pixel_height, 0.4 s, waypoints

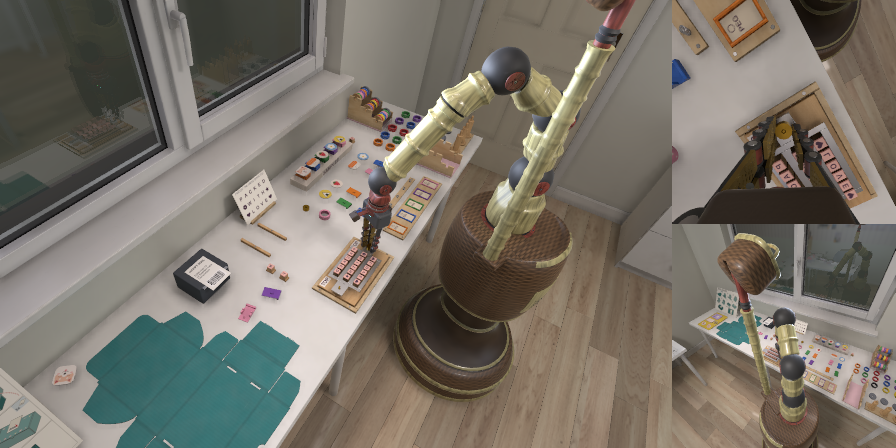R 192 1032 911, 1 100 1, 48 0 -88, 23. Base. Camera 1085, 5 72 69, 100 -7 0

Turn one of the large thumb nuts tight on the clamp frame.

R370243053500500500515 B500500500
